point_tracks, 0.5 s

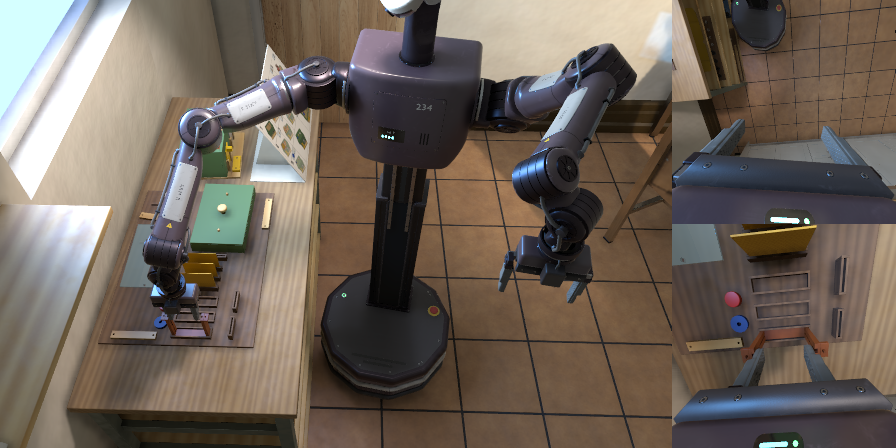R -400 238 1478, 0 63 78, 100 2 -2, 56. L 362 118 1014, 1 63 78, 98 16 -14, 110. Base. Camera 2266, -1 -63 -77
0: (172.4, 289.0, 1.385)
1: (168.3, 313.4, 1.479)
2: (197.0, 314.1, 1.477)
10: (555.5, 248.9, 0.921)
11: (573.2, 294.8, 1.006)
12: (499.1, 282.5, 1.023)
base: (0.000, 0.000, 0.000)

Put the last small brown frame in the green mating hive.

0: (174.1, 292.8, 1.399)
1: (167.4, 316.6, 1.493)
2: (201.1, 317.4, 1.491)
10: (555.7, 248.7, 0.921)
11: (573.3, 294.6, 1.006)
12: (499.2, 282.3, 1.023)
